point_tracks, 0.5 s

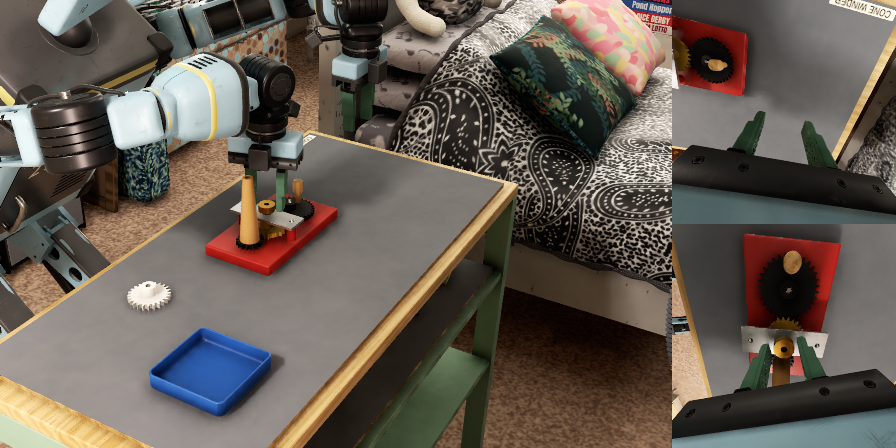R -113 -37 1460, -3 86 50, 98 12 -16, 36. L 38 -186 1573, -3 86 51, 51 -42 75, 51. Base. Camera 1592, 2 -86 -50
0: (264.8, 132.8, 1.399)
1: (249.2, 198.1, 1.464)
2: (282.4, 202.2, 1.455)
10: (359.6, 51.8, 1.512)
11: (366.6, 110.5, 1.599)
12: (346.6, 124.1, 1.546)
base: (0.000, 0.000, 0.000)

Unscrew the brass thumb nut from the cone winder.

0: (264.9, 132.5, 1.399)
1: (262.6, 191.8, 1.483)
2: (269.2, 208.0, 1.436)
10: (359.5, 51.3, 1.511)
11: (366.6, 110.2, 1.599)
12: (346.5, 123.7, 1.546)
